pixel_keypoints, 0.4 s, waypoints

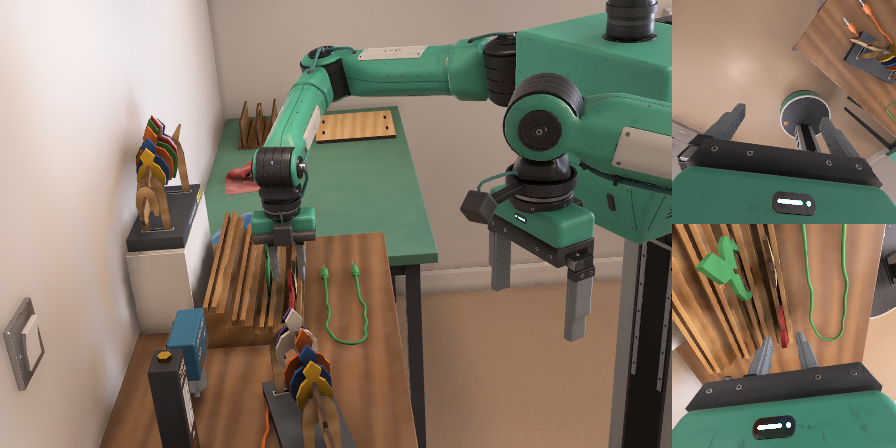R -86 90 1546, 7 90 43, 100 -7 -2, 34. L 214 83 903, 7 90 44, -46 -36 81, 110. Camera 852, -7 -90 -43

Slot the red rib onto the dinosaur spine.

R447490503439580502468577503 L701463500
